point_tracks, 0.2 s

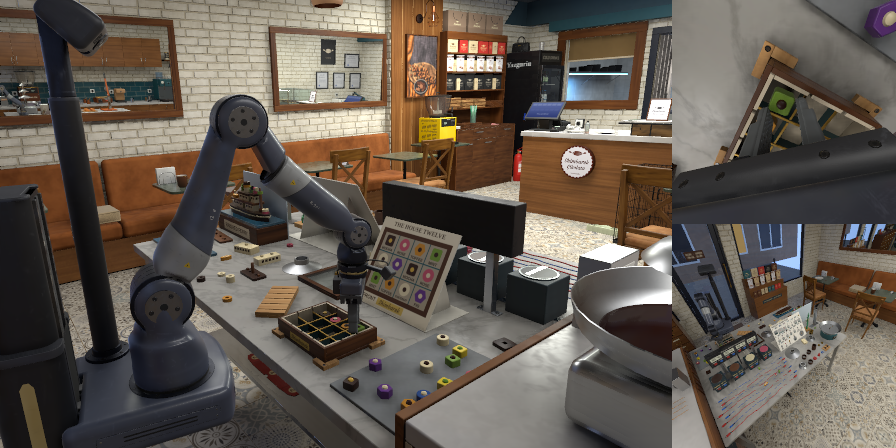R 42 230 1100, 3 96 26, -14 26 -96, 30. Base. Camera 561, -3 -96 -26
0: (352.1, 273.8, 1.069)
1: (354.1, 317.3, 1.124)
2: (351.9, 327.3, 1.076)
base: (0.000, 0.000, 0.000)

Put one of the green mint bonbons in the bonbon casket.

0: (352.1, 276.6, 1.070)
1: (354.1, 320.1, 1.124)
2: (352.0, 329.9, 1.078)
